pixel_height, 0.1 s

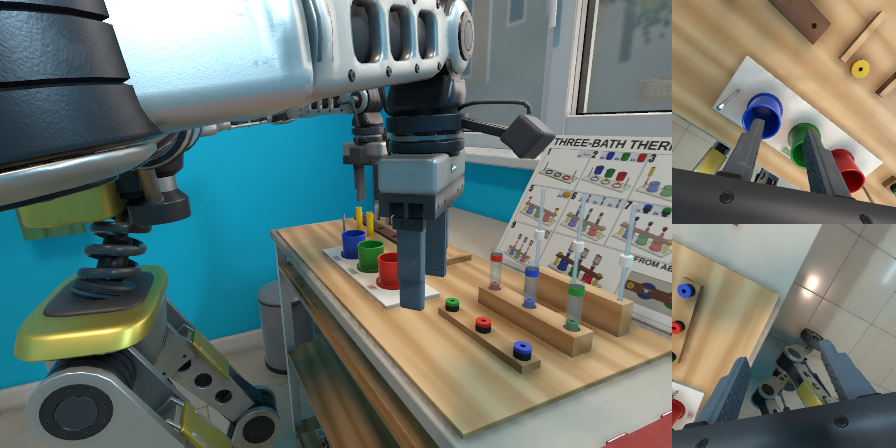R 78 152 342, 0 100 0, -48 0 -88, 68. L 66 173 849, 0 100 -1, 72 0 -69, 40. Base. Camera 325, -1 26 96, 100 5 0

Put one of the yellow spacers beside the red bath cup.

R424277173 L369195141500500500500 B500500500
